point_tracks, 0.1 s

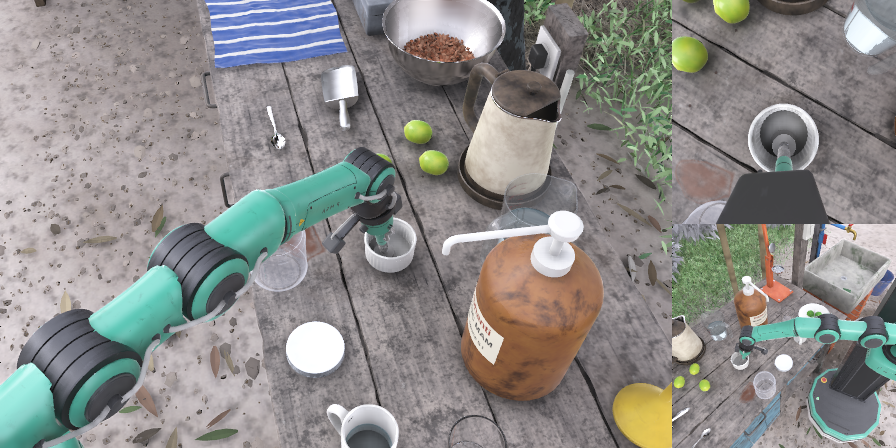R 88 56 1258, 16 46 87, 74 53 -42, 0. Camera 1039, 0 -62 -79
0: (377.2, 223.6, 1.154)
1: (380.1, 251.7, 1.262)
2: (388.8, 257.9, 1.254)

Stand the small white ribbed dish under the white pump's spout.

0: (380.5, 231.3, 1.126)
1: (384.6, 259.1, 1.235)
2: (393.1, 265.8, 1.226)
